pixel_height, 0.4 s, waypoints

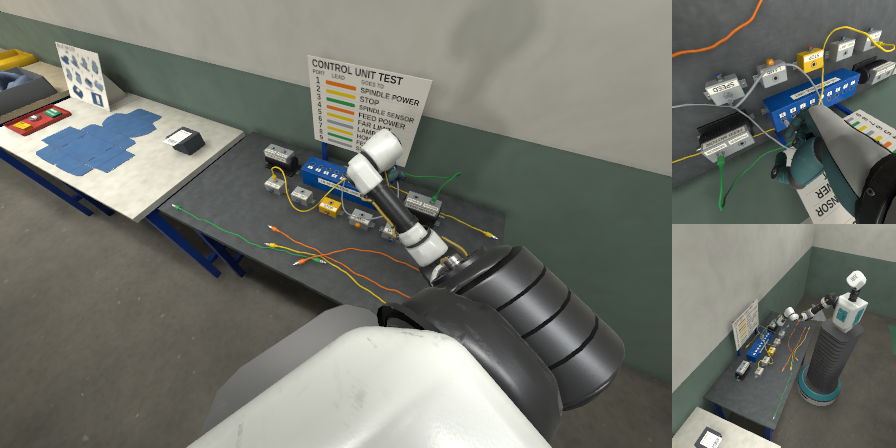R 181 499 512, 74 53 41, -65 71 27, 14, tips 17 27 107, 17 67 108, 7 44 74, -10 40 66, -21 39 60. Base. Head -33 55. Camera 730, 0 82 57, 100 0 0

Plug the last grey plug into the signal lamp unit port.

R406192211452483495501t501500499i500500500m500500500r500500500l500500499 B500500500
